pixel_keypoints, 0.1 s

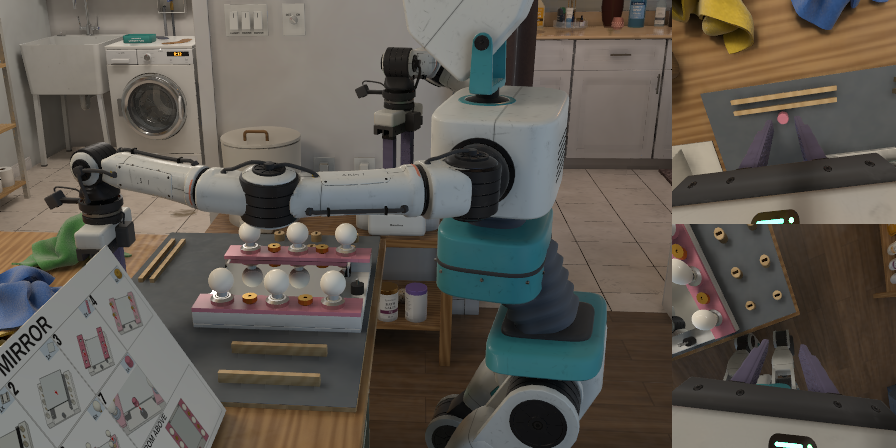R 135 -90 1652, 2 94 35, 57 -30 77, 57. L -376 147 1297, 2 94 35, 10 -35 93, 40. Base. Camera 651, -2 -94 -35

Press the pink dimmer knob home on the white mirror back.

R561357500 L272530500287615500274639500
